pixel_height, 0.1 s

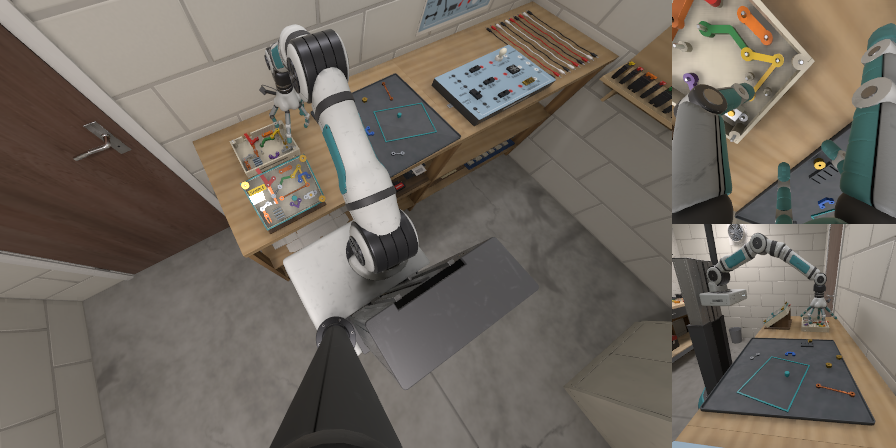R -185 731 753, -1 100 0, 95 1 31, 107, tips 0 -66 147, 113 -37 129, 35 49 147, -35 48 147, -113 -37 129. Base. Camera 825, 0 93 36, 100 0 0

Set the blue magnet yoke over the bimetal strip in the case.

R298120090500461499482t500508500i500500500m494491500r507491500l500500500 B500500500
